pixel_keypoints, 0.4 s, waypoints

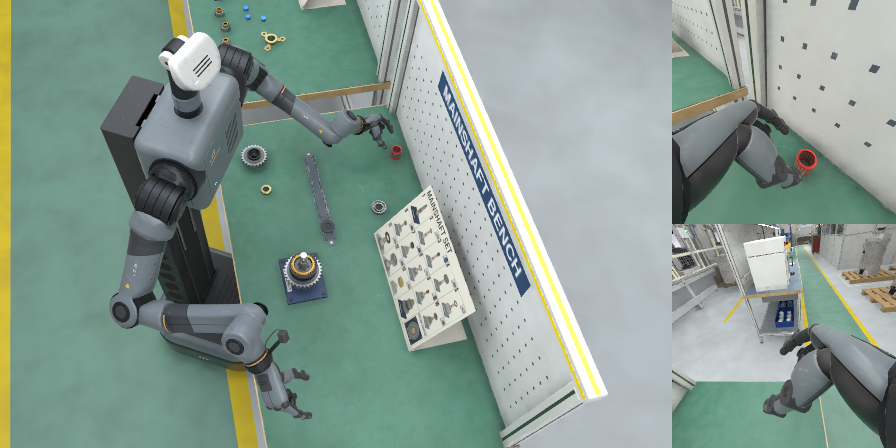R -75 403 1510, 62 33 71, -1 91 -41, 48, tips 17 2 124, 28 90 125, 6 44 75, -13 40 66. L 177 -305 2283, 56 59 59, -25 79 -55, 36, tips 17 -10 124, 27 -82 125, 6 -44 75, -13 -40 67. Base. Camera 1922, 6 -48 -87

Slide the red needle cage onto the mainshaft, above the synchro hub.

R432744500467731501467779499t500500500i500500500m500500500r500500500 L538343504t500500500i500500499m500500500r500500500 B500500500
